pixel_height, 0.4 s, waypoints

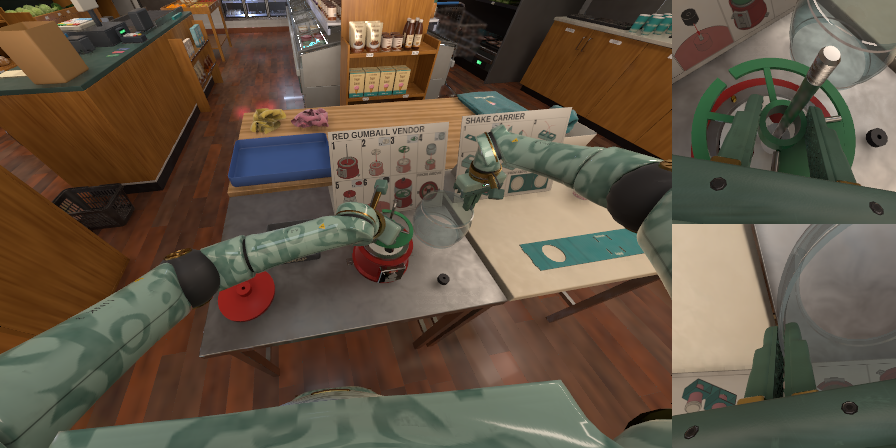R 406 492 481, 17 99 3, -97 17 -19, 4. L 145 461 386, 53 64 56, 73 -1 -68, 35. Base. Camera 633, 0 77 64, 100 0 0

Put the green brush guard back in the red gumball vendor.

R468204141500500500496 L388224163500500500490 B500500500
